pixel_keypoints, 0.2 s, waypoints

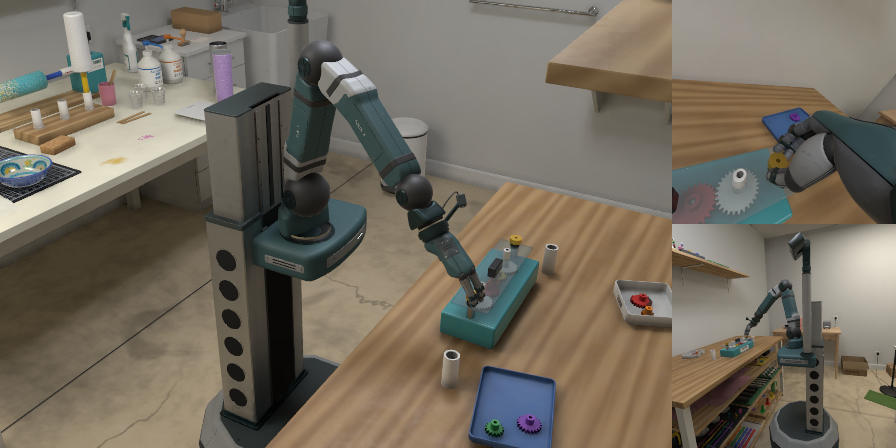R 277 141 1425, 38 76 52, 23 47 -85, 21, tips 15 28 124, 25 64 126, 6 64 125. Base. Camera 925, 0 -88 -48

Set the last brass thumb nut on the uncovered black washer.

R623533498628592501640610499t499496500i500504500m501505500 B500500500
